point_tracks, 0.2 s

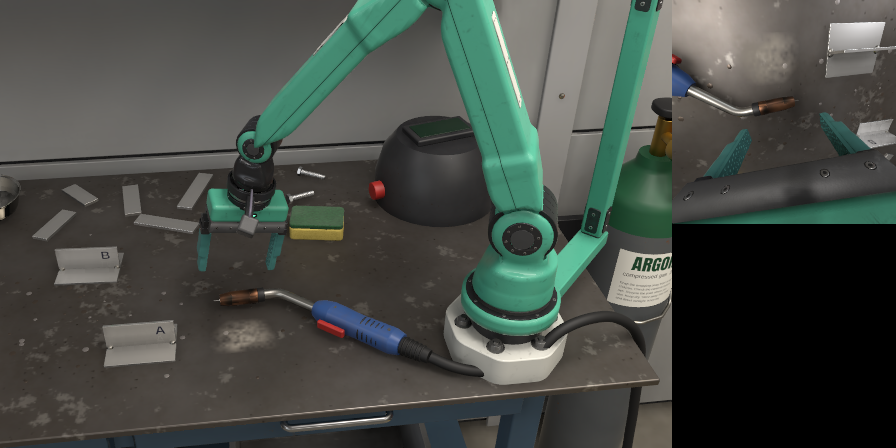R -151 56 1171, -22 78 58, -94 0 -35, 96. Camera 779, 1 -83 -56
0: (247.9, 196.9, 1.101)
1: (272.6, 259.4, 1.191)
2: (198.4, 260.4, 1.152)

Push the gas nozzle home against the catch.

0: (268.0, 190.2, 1.087)
1: (270.5, 255.8, 1.178)
2: (199.2, 235.4, 1.134)
